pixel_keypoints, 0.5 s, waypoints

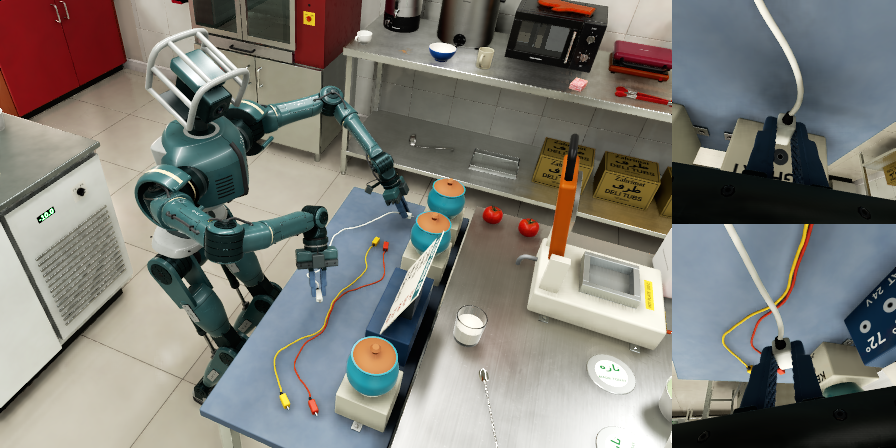R -48 186 1419, 5 98 17, 98 -8 16, 16. L 246 -40 1828, 43 79 44, 36 -59 72, 16. Base. Camera 1183, 4 -76 -64

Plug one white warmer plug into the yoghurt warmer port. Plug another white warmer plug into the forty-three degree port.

R490537516497598520503594522 L557441501570481497568486503 B500500500
